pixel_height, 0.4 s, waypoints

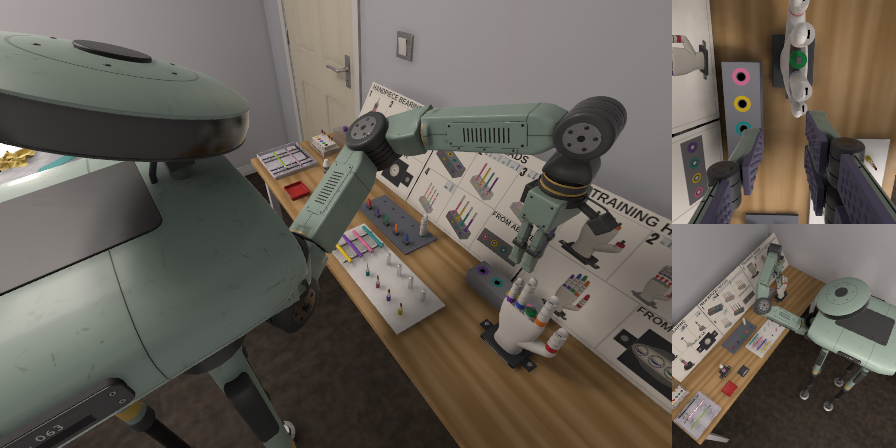R 326 468 414, 1 100 0, -87 0 -50, 30. Base. Camera 723, -5 67 74, 100 7 0

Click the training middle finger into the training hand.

R475224208501501501500 B500500500
